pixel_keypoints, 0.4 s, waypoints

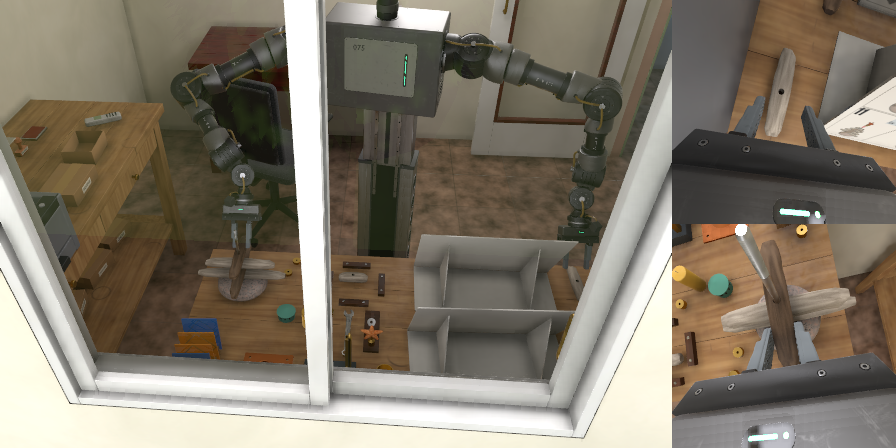R -288 61 1798, -3 100 8, -100 -3 5, 29. L 739 126 1816, -1 99 15, -100 -2 4, 52. Base. Camera 1323, -1 -77 -64

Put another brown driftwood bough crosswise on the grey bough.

R406472502409530503402530502 L740503502725560502749561501 B500500500
